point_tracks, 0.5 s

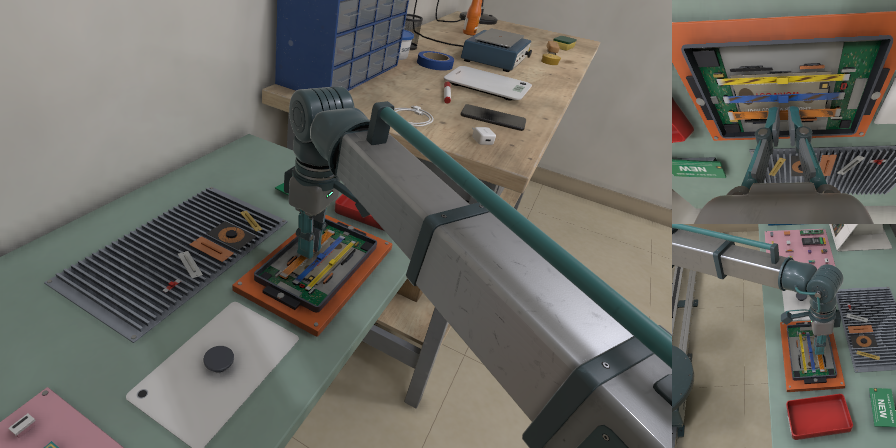R -43 34 759, -11 80 59, -51 46 -73, 11. Camera 509, 10 -80 -58
0: (314.5, 181.2, 0.688)
1: (313.8, 239.1, 0.770)
2: (303.5, 248.4, 0.748)

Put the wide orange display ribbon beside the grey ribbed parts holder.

0: (263.3, 154.8, 0.700)
1: (267.1, 215.2, 0.780)
2: (257.3, 222.4, 0.761)
